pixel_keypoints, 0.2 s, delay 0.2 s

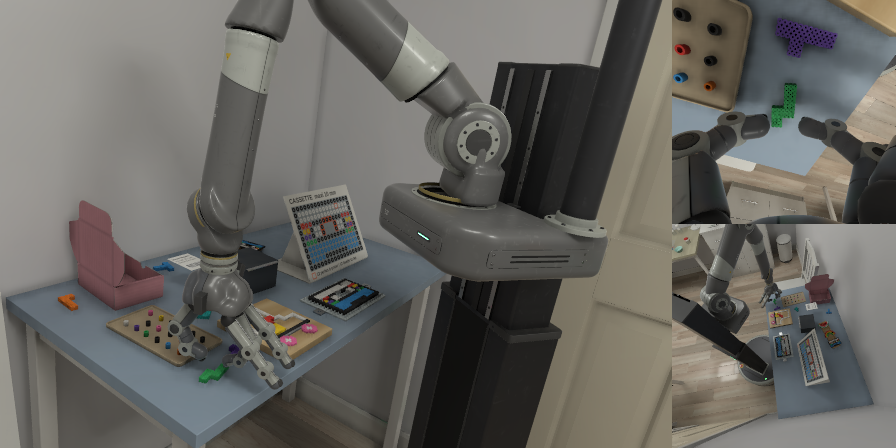R -213 239 835, -11 95 29, 96 18 -20, 30, tips 0 -27 158, 30 125 157, 0 26 160, -30 124 157. Base. Camera 527, 13 -95 -29

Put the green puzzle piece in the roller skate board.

R381619505366707504389716505t500500500i500500501m500500500r500500500
